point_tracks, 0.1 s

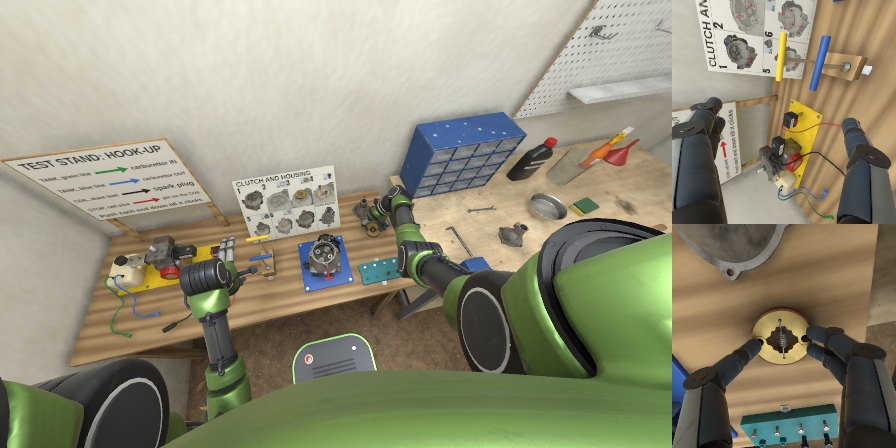R 180 19 1064, 0 53 85, 100 -8 5, 50, tips 0 -34 145, 12 32 146, -12 33 147. L -328 120 733, -21 -29 94, 18 93 32, 126, tips 0 75 145, 12 -74 147, -12 -74 147. Base. Head -12 58. Camera 1763, 0 -53 -85
0: (376.8, 212.6, 0.963)
1: (365.6, 227.6, 1.063)
2: (380.1, 226.4, 1.066)
3: (0.000, -0.034, 0.145)
4: (0.012, 0.032, 0.146)
5: (-0.012, 0.033, 0.147)
10: (225.9, 278.6, 0.621)
11: (241.8, 278.6, 0.757)
12: (227.5, 239.4, 0.710)
13: (0.000, 0.075, 0.145)
14: (0.012, -0.074, 0.147)
15: (-0.012, -0.074, 0.147)
base: (0.000, 0.000, 0.000)
head: (-0.208, 1.014)

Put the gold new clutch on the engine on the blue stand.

0: (377.6, 209.9, 0.946)
1: (367.8, 225.2, 1.046)
2: (379.3, 224.3, 1.049)
3: (0.000, -0.017, 0.141)
4: (0.012, 0.020, 0.144)
5: (-0.012, 0.020, 0.144)
10: (225.8, 278.7, 0.621)
11: (241.8, 278.7, 0.756)
12: (227.5, 239.5, 0.709)
